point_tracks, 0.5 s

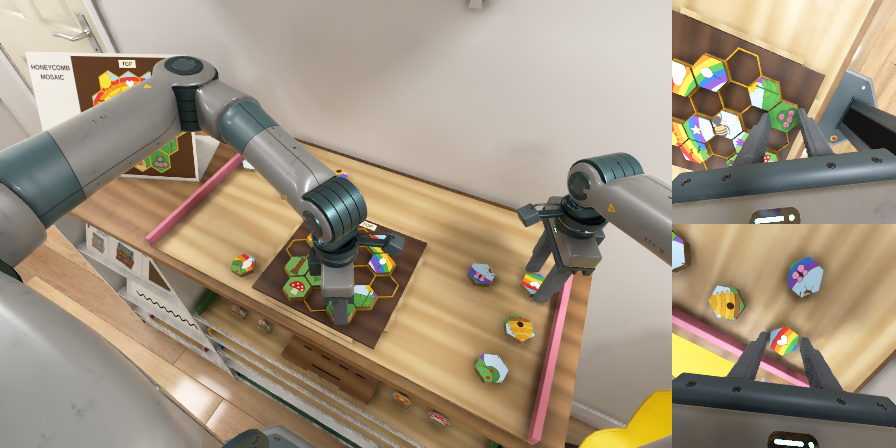R 384 108 733, 4 65 76, 11 -76 64, 56. L 9 149 711, 4 65 76, 1 76 -65, 45. Base. Camera 674, -4 -65 -76
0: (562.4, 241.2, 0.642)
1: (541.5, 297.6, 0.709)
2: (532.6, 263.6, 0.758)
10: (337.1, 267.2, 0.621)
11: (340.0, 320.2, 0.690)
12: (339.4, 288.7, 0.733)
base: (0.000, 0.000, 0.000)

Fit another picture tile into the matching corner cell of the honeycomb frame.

0: (561.5, 242.3, 0.644)
1: (539.3, 293.4, 0.718)
2: (532.9, 268.9, 0.753)
10: (337.4, 268.2, 0.623)
11: (340.3, 323.8, 0.689)
12: (339.2, 287.1, 0.739)
